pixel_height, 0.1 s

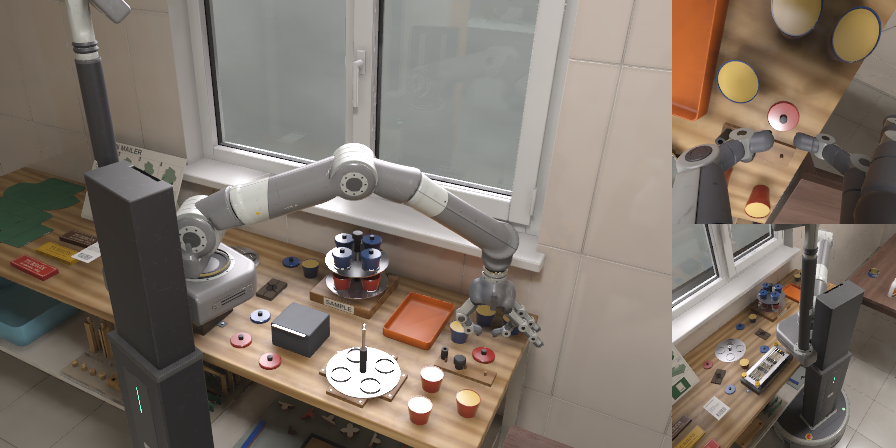R 384 1025 1294, 0 100 0, 99 0 -17, 23, tips 0 -24 158, 30 124 157, 0 22 160, -30 124 157. Base. Camera 1098, 0 48 88, 100 0 0

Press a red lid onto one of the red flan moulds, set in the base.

R486333073500500500501t500501500i500499500m500500500r500500500
